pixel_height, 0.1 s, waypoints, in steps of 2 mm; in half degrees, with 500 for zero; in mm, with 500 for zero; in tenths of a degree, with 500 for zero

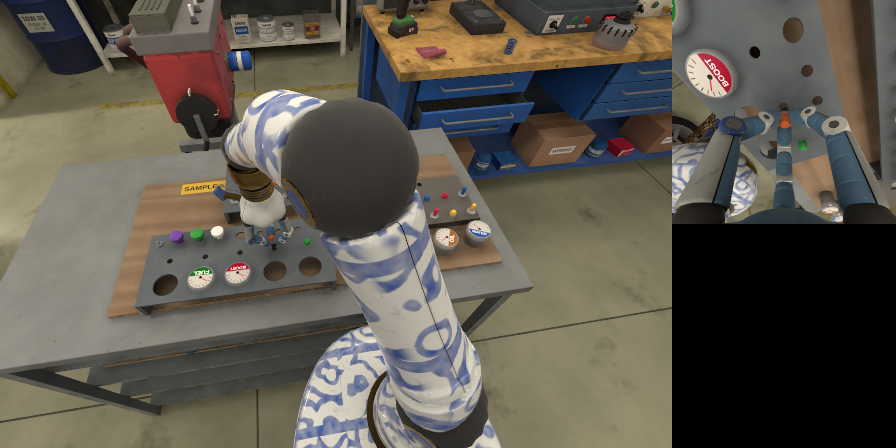R -143 577 399, 0 100 -1, 73 0 68, 11, tips 0 -13 147, 13 8 147, -11 7 146. Base. Camera 1543, 0 80 60, 100 0 0

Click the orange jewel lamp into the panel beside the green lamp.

R271238481500500501489t500521487i475483480m524487483 B500500500
